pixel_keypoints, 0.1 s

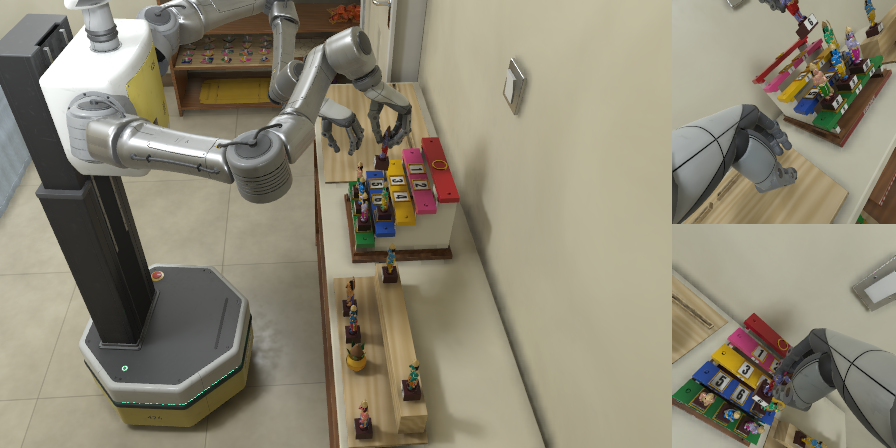R 114 -197 1328, -10 81 57, 99 3 13, 8, tips 16 38 134, 25 62 135, 7 63 135, -11 57 131. L 22 -209 1604, 19 77 62, -92 -9 39, 27, tips 15 -29 134, 25 -72 135, 6 -73 135, -11 -73 131. Base. Camera 1045, 1 -73 -68

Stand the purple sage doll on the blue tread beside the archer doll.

R556321530544391529552391528t501511496i499493498m500496498 L499329500501386499514387501t500501500i500501500m500501500 B500500500
